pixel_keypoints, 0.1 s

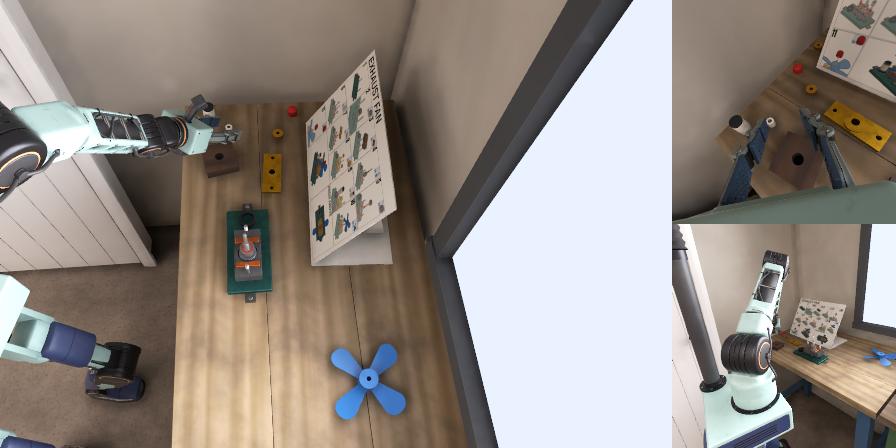R -272 -233 1194, 35 -23 91, 84 50 -19, 55. Base. Camera 1058, 8 -47 -88

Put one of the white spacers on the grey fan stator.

R360354522374339519399357522
